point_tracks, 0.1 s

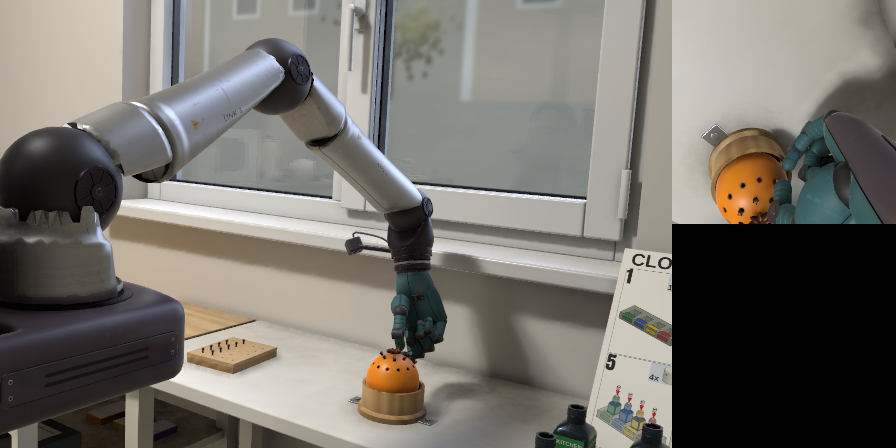R 103 205 1122, -21 71 -67, 37 69 62, 3, tips 17 34 106, 18 60 108, 6 44 72, -10 40 65, -21 39 59. Base. Camera 410, 5 -99 -12
0: (412.7, 295.4, 1.202)
1: (399.6, 351.6, 1.115)
2: (404.2, 360.1, 1.129)
3: (0.017, 0.034, 0.106)
4: (0.018, 0.060, 0.108)
5: (0.006, 0.044, 0.072)
6: (-0.010, 0.040, 0.065)
7: (-0.021, 0.039, 0.059)
base: (0.000, 0.000, 0.000)

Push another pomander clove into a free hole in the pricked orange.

0: (405.1, 282.8, 1.218)
1: (395.7, 340.7, 1.134)
2: (399.5, 348.2, 1.149)
3: (0.017, 0.035, 0.106)
4: (0.018, 0.059, 0.107)
5: (0.006, 0.044, 0.073)
